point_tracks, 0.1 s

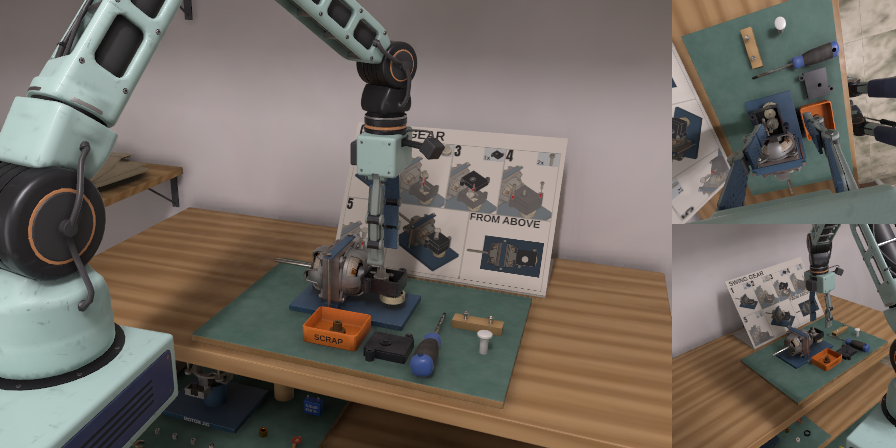R 76 32 1050, 1 94 34, -37 32 -87, 66. Base. Camera 533, 0 -94 -34
0: (383.9, 169.8, 1.009)
1: (390.7, 234.0, 1.087)
2: (374.1, 252.6, 1.012)
base: (0.000, 0.000, 0.000)

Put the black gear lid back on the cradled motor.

0: (387.4, 188.3, 0.976)
1: (393.9, 253.4, 1.053)
2: (377.0, 273.9, 0.978)
